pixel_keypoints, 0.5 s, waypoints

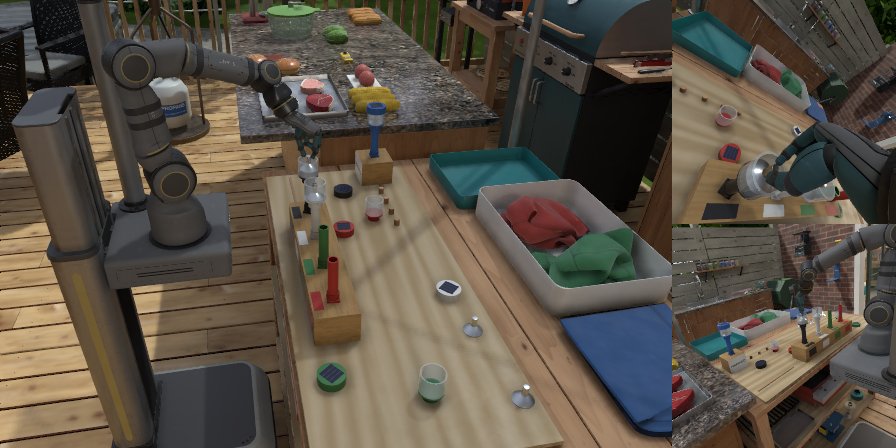R -69 -176 1378, -3 82 56, 94 21 -26, 5, tips 13 26 104, 13 51 106, 5 38 53. Base. Camera 872, 0 -84 -55

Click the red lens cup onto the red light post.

R471318494464384495478387493t500492500i500509500m500499508 B500501500
